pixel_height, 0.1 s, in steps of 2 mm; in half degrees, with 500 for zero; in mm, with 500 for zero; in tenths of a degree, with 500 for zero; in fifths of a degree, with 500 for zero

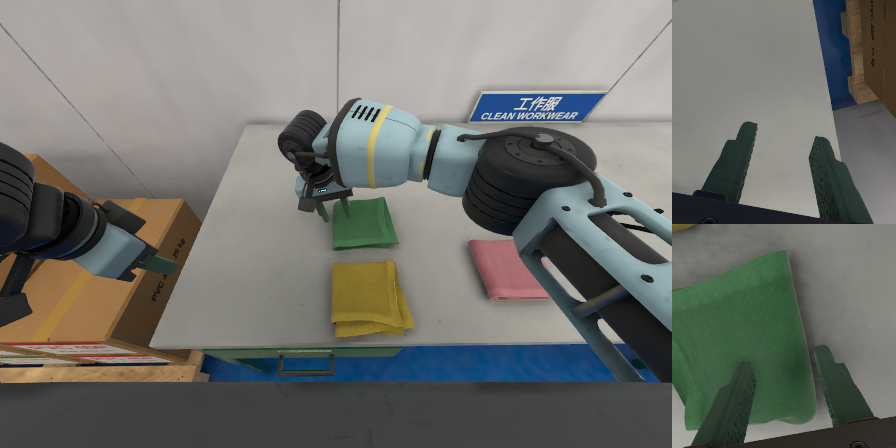R 2 420 356, 27 96 0, -96 27 -1, 45. L -286 321 179, 0 96 26, -87 -13 47, 41. Base. Head 0 52. Camera 1266, 0 79 62, 100 0 0

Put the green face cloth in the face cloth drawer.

R336217416500500500500
